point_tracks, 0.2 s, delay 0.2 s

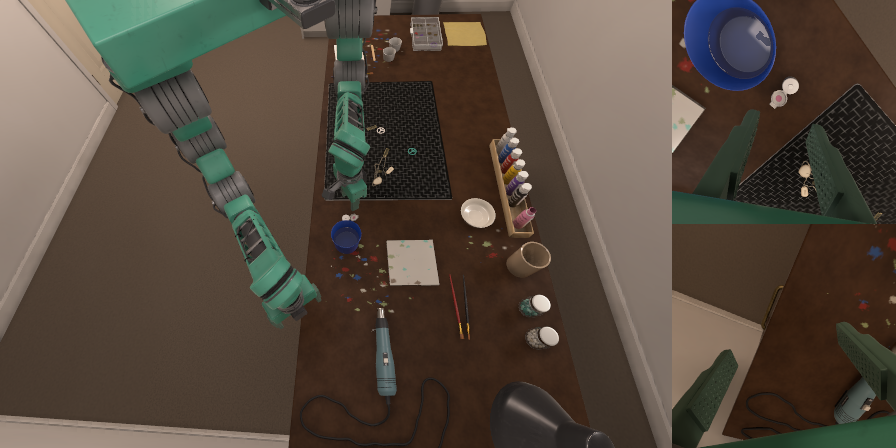R -96 222 797, 6 47 88, 81 -54 23, 104. L 44 -70 955, 5 45 89, -46 -78 42, 48. Base. Camera 948, -4 -45 -89
0: (288.6, 297.5, 0.691)
1: (277.0, 324.1, 0.783)
2: (317.5, 295.1, 0.811)
10: (348.7, 177.8, 0.848)
11: (344.0, 192.1, 0.969)
12: (354.4, 208.7, 0.941)
base: (0.000, 0.000, 0.000)

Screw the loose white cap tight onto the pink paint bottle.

0: (288.3, 297.5, 0.691)
1: (276.8, 324.1, 0.783)
2: (317.3, 295.1, 0.811)
10: (341.8, 185.1, 0.881)
11: (343.1, 198.5, 1.001)
12: (342.4, 213.9, 0.976)
